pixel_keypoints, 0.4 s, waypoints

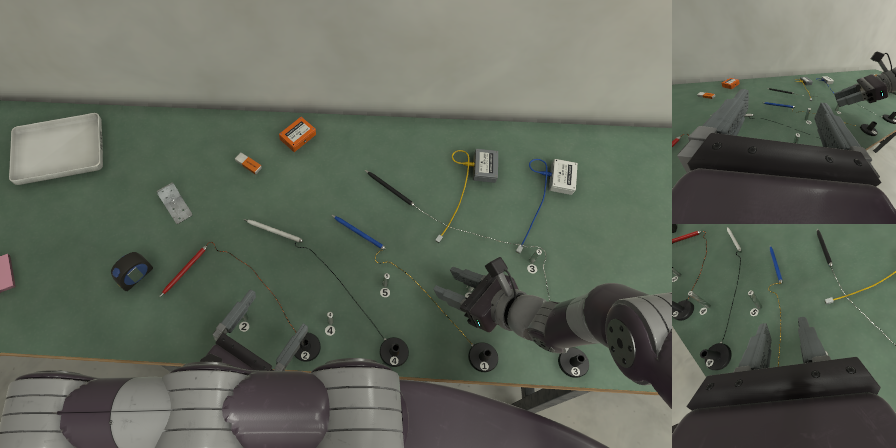R 214 113 1039, -57 -21 80, 68 -67 30, 40. L -100 151 912, 53 -74 42, 84 51 -18, 94. Camera 1922, -2 -43 -90

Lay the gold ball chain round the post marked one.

R658623501597610500616576500 L394727500467663500411607500
